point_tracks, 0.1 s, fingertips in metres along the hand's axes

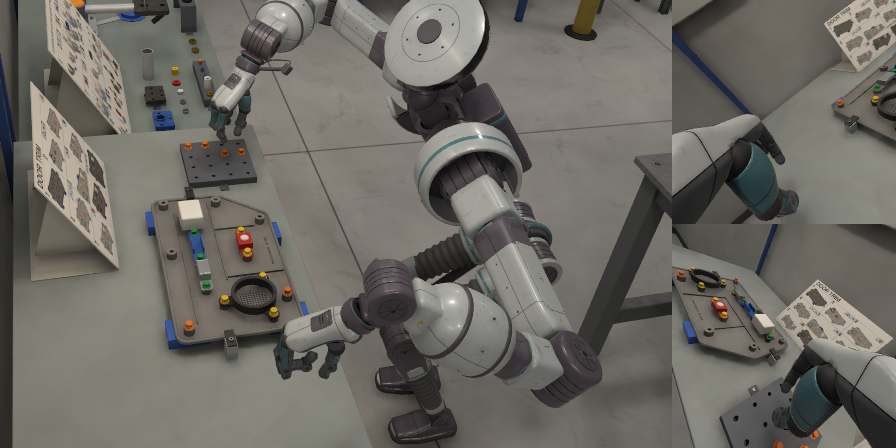R -274 -236 2143, -10 76 64, -69 41 -60, 13, tips 21 34 153, 23 82 155, 9 54 93. L -55 263 1485, -11 75 65, 99 1 16, 29, tips 22 -24 153, 22 -93 155, 9 -54 92. Base. Camera 1348, 10 -76 -64
0: (230.3, 92.2, 2.067)
1: (234.4, 129.9, 2.153)
2: (224.6, 134.4, 2.133)
3 thumb: (0.021, 0.034, 0.153)
4 index: (0.023, 0.082, 0.155)
5 middle: (0.009, 0.054, 0.093)
10: (310.7, 324.3, 1.407)
11: (318.1, 369.1, 1.489)
12: (291.0, 369.7, 1.481)
13 thumb: (0.022, -0.024, 0.153)
14 index: (0.022, -0.093, 0.155)
15 middle: (0.009, -0.054, 0.092)
base: (0.000, 0.000, 0.000)

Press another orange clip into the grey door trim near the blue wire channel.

0: (225.6, 90.5, 2.114)
1: (229.7, 127.5, 2.201)
2: (219.7, 131.6, 2.181)
3 thumb: (0.021, 0.035, 0.153)
10: (310.7, 324.1, 1.407)
11: (318.1, 369.0, 1.489)
12: (291.0, 369.6, 1.481)
13 thumb: (0.021, -0.024, 0.153)
14 index: (0.022, -0.092, 0.154)
15 middle: (0.009, -0.054, 0.093)
